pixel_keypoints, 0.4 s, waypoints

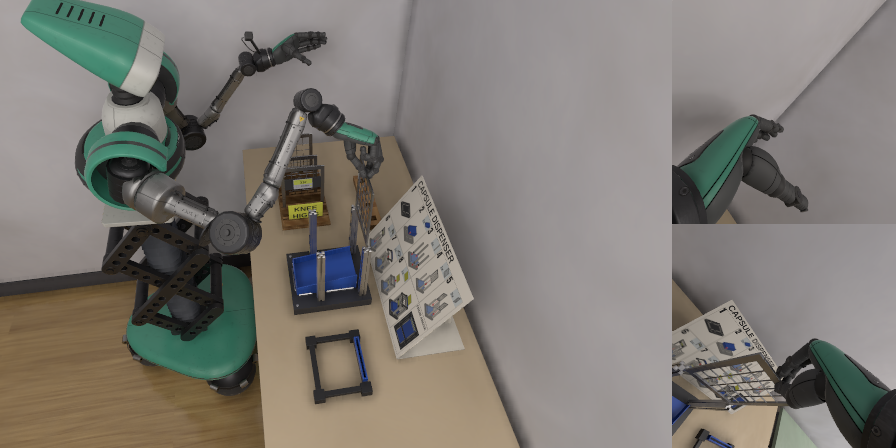R 74 -123 1149, 19 90 39, 97 -24 8, 0, tips 15 39 124, 24 51 126, 6 51 125, -10 43 56, -22 42 51. L -65 -546 1508, 92 29 -25, -37 85 -38, 96, tips 15 12 123, 21 -106 124, 4 -106 125, -13 -107 122, -28 -104 102. Base. Camera 1209, 3 -66 -75

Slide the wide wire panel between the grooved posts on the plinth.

R521352504526427504534424504t509550462i490470481m497474482r500500500l501498501 L444227500 B500501500
